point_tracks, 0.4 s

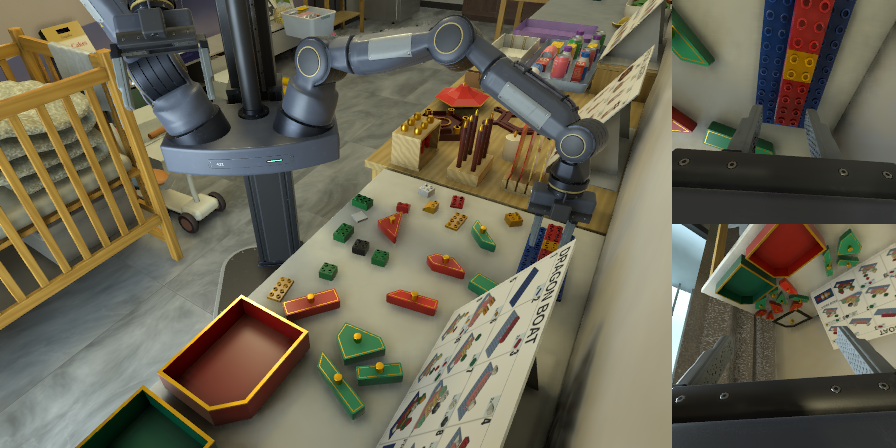R -254 -197 665, 20 98 0, 96 -19 19, 110. L 437 38 897, -1 84 54, 91 23 -34, 44. Base. Camera 692, -3 -78 -63
0: (153.7, 17.6, 0.665)
1: (124.5, 100.5, 0.652)
2: (212.4, 88.8, 0.677)
10: (563.6, 190.3, 0.831)
11: (563.5, 245.4, 0.886)
12: (529.9, 237.7, 0.908)
base: (0.000, 0.000, 0.000)

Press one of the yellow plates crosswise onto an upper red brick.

0: (153.8, 17.7, 0.665)
1: (124.6, 100.5, 0.653)
2: (212.5, 88.8, 0.678)
10: (527.1, 170.5, 0.870)
11: (536.3, 218.6, 0.939)
12: (494.5, 221.4, 0.937)
